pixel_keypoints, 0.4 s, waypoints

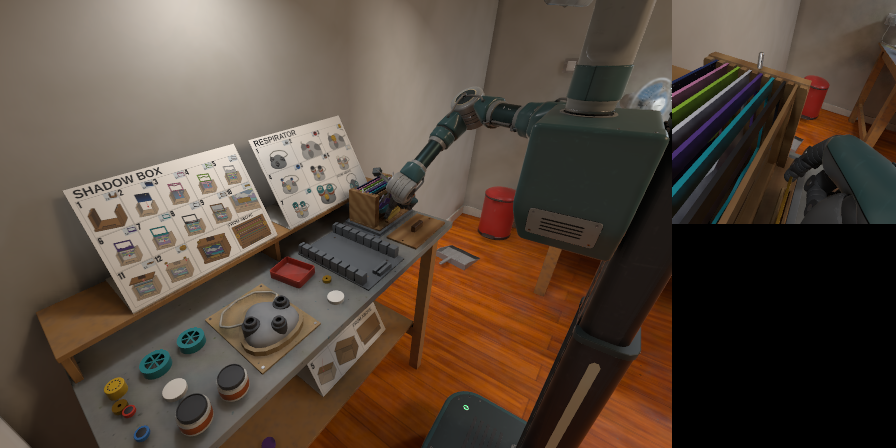R 214 -54 1183, -21 61 77, 66 -49 57, 52, tips 15 1 125, 15 91 126, 6 45 63, -10 43 56, -22 42 51. Base. Camera 1447, -4 -87 -50

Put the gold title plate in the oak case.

R569443499552483502560472495t501512501i501488501m500500500r500500500l501499501 B500500500
